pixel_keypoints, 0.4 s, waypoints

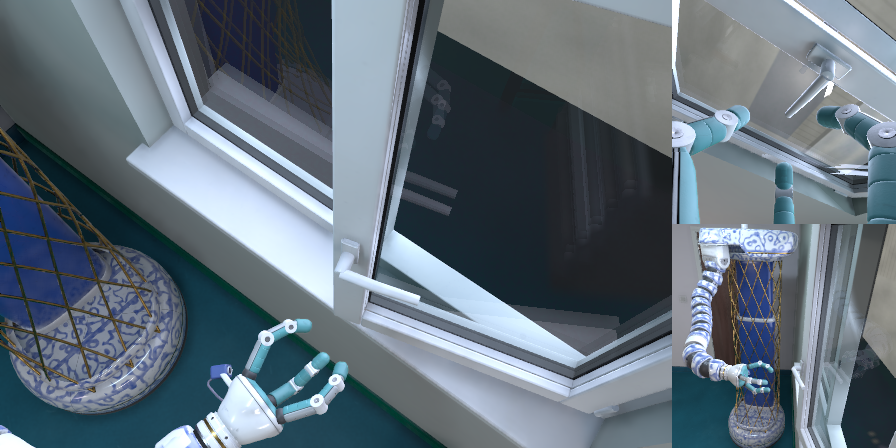R -21 172 774, 77 -57 29, 1 -44 -90, 67, tips 0 -43 146, 36 20 146, -36 21 146. Camera 2102, 0 -42 -91

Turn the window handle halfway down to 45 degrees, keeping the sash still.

R453732501522644478522631502t500513498i485492497m515492497
